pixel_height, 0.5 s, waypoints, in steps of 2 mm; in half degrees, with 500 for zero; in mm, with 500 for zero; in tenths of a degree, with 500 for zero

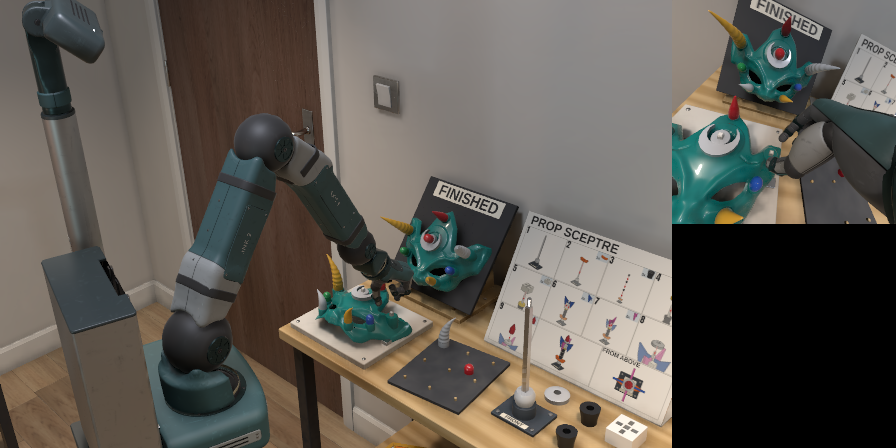R 55 1012 1608, -16 95 26, 91 4 42, 18, tips 15 23 124, 15 68 125, 7 44 73. Base. Camera 1906, -3 46 89, 100 6 0

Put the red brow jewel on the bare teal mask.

R440334430517561515501t500500500i500501500m499500500 B500500500
